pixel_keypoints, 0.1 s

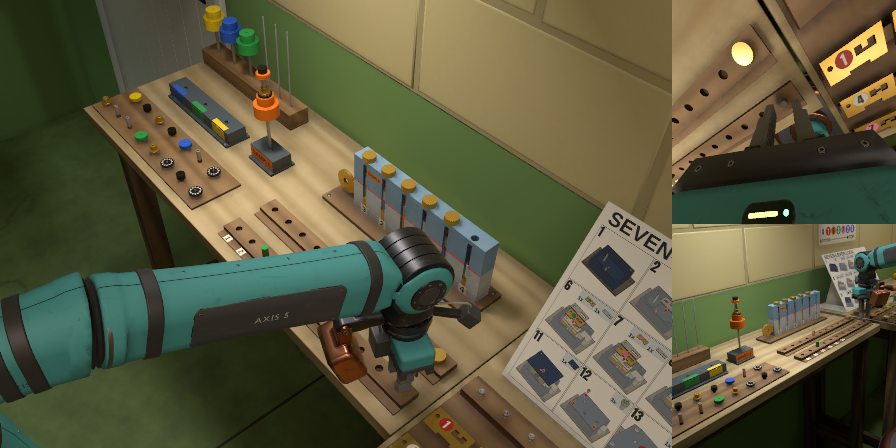R 91 216 992, 1 72 70, 27 67 -69, 24. Camera 885, -1 -72 -70

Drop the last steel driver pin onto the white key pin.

R566654509
